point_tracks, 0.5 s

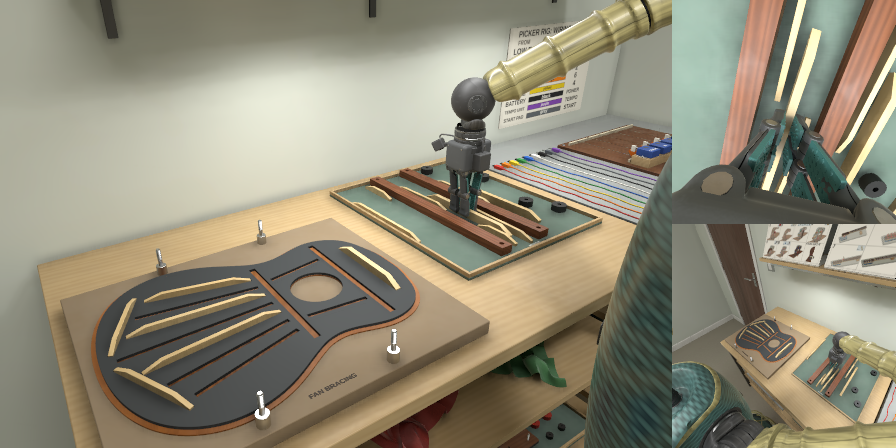R 282 -43 1123, 3 90 44, 84 -26 47, 9. Base. Camera 501, -2 -89 -45
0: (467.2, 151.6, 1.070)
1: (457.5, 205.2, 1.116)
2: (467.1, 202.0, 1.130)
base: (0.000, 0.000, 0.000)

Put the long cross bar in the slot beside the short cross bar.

0: (457.2, 130.4, 1.015)
1: (448.9, 187.2, 1.064)
2: (456.0, 185.0, 1.074)
